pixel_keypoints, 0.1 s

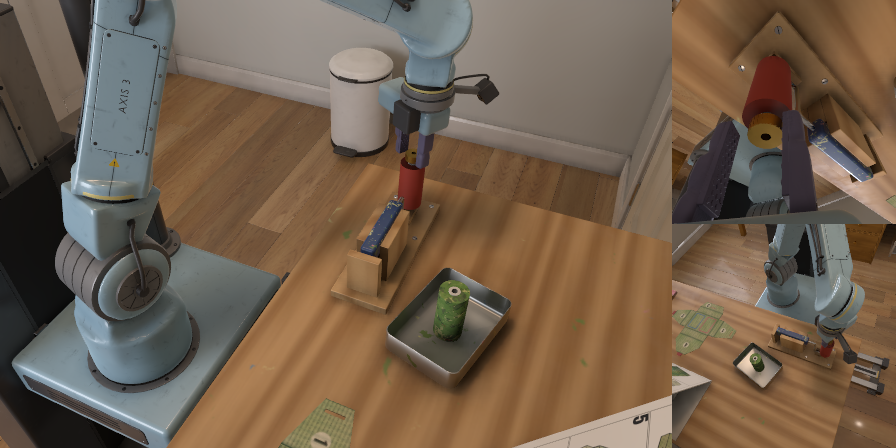R 118 -94 817, 0 74 67, 56 55 -62, 34. Camera 1419, -1 -74 -67

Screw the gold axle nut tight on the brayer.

R597282497571388493603408503
